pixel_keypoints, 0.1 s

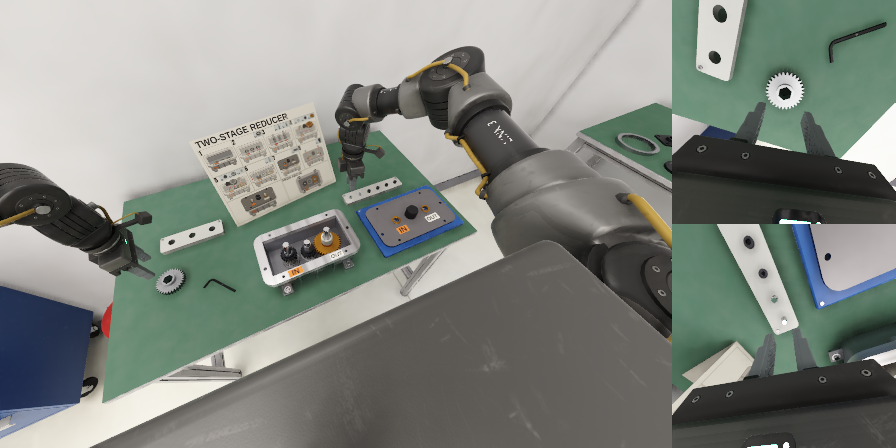R 54 -144 803, 0 57 82, 24 79 -56, 25. L -504 112 595, 0 57 82, 57 68 -47, 50. Base. Camera 669, 0 -57 -82

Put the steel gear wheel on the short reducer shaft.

R516398500 L283537544320583538316553536
